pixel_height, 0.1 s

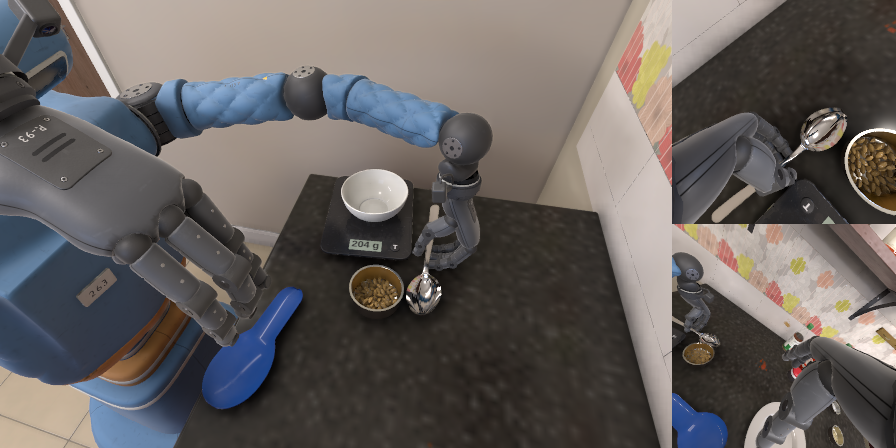R -132 221 164, 0 100 0, 94 0 -34, 96, tips 17 -13 122, 29 106 124, 6 107 125, -18 107 121. L 129 524 398, -56 83 7, -77 -55 34, 14, tips 17 -31 124, 25 -63 124, 6 -62 124, -14 -63 121. Camera 549, -5 74 68, 100 6 0

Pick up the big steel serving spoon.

R181268327 L426254022500500500494t500496500i500503500m500503500r500504500
